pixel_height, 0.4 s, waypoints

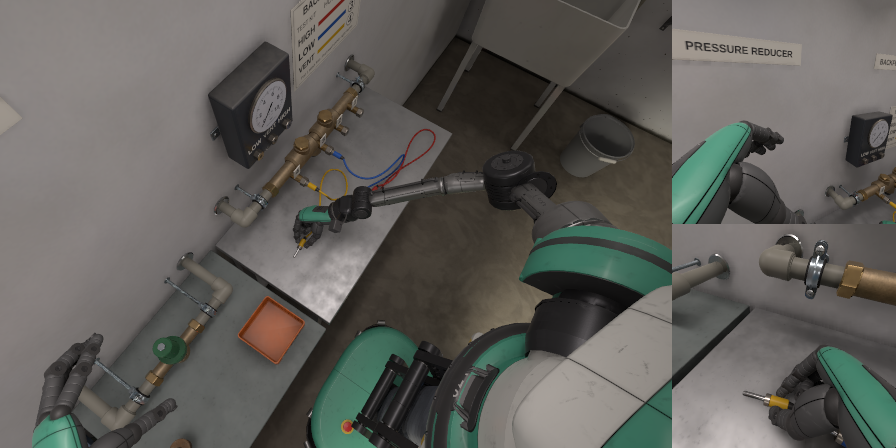R -24 975 375, -25 87 -43, -86 1 51, 3, tips 16 34 125, 16 60 126, 6 44 74, -10 40 66, -22 39 59. L -212 502 14, 22 65 73, 71 40 -58, 96, tips 15 12 123, 21 -106 124, 4 -106 125, -13 -107 122, -28 -104 102. Base. Camera 990, 6 91 40, 100 -7 0

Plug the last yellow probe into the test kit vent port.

R305235027503506497497t501512497i502487496m500500498r500501497l501500497 L129376488 B500500500
